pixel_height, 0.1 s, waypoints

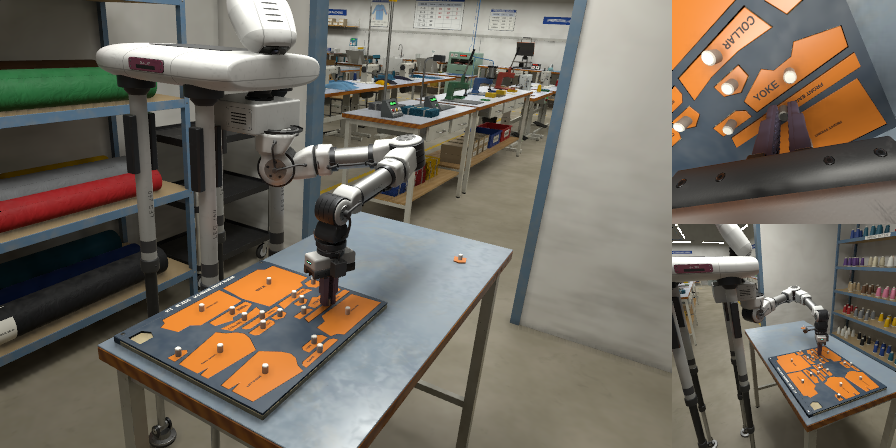R 14 588 1060, 0 100 0, 83 0 56, 11. Base. Camera 622, 2 35 94, 100 -6 0

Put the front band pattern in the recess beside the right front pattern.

R327298032500500501523 B500500500
